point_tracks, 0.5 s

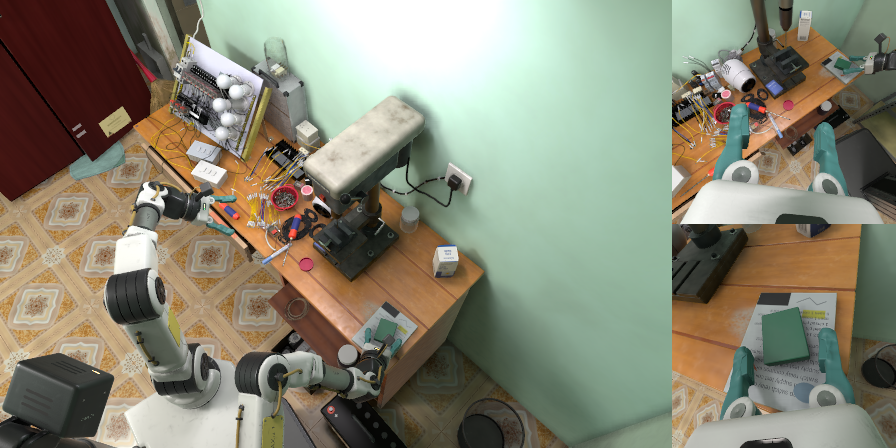R 128 312 1369, 32 -41 86, 93 29 -21, 72. L -265 -22 1255, 81 18 56, -1 95 -30, 72. Camera 2056, -4 -51 -86
0: (370.6, 366.1, 1.266)
1: (366.0, 331.8, 1.379)
2: (398.1, 343.2, 1.359)
10: (182.1, 204.6, 1.187)
11: (227.7, 232.0, 1.241)
12: (230.3, 197.1, 1.269)

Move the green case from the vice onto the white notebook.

0: (366.6, 370.5, 1.194)
1: (362.1, 333.8, 1.306)
2: (396.0, 345.9, 1.287)
10: (182.1, 204.6, 1.187)
11: (227.7, 232.0, 1.241)
12: (230.3, 197.1, 1.268)
